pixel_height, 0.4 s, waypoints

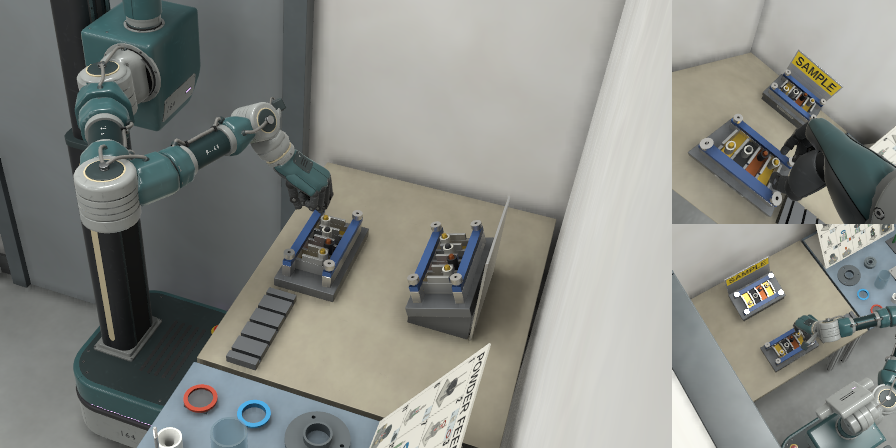R 0 1005 1308, 1 100 10, 98 1 -20, 17, tips 15 24 124, 15 69 125, 6 43 74, -10 40 66, -22 39 59. Base. Camera 1170, 3 63 78, 100 -5 0

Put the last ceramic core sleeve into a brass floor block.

R287222189491481500501t500500500i501500500m500500500r500500500l501500499 B500500500
